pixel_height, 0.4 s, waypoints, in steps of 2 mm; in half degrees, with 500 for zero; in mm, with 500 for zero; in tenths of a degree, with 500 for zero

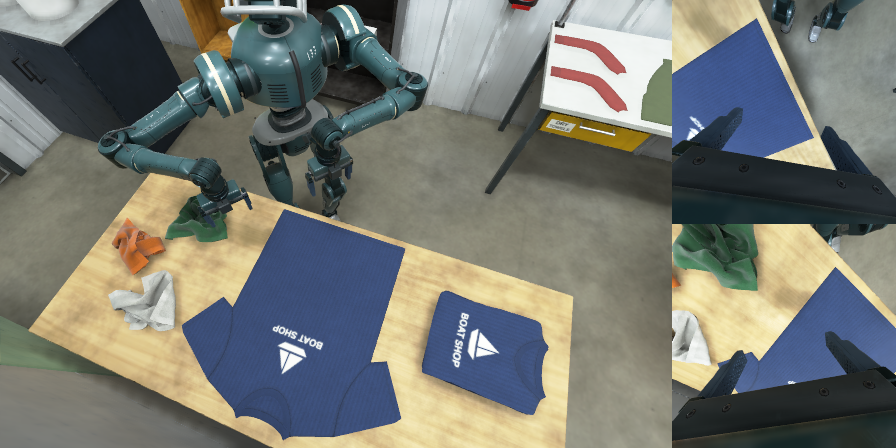R -345 876 502, 0 100 0, 87 0 49, 110. L -39 825 576, 0 100 0, 87 0 49, 110. Base. Camera 1936, -2 88 47, 100 3 0

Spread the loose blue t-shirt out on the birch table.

R239228481 L331199506 B500500500
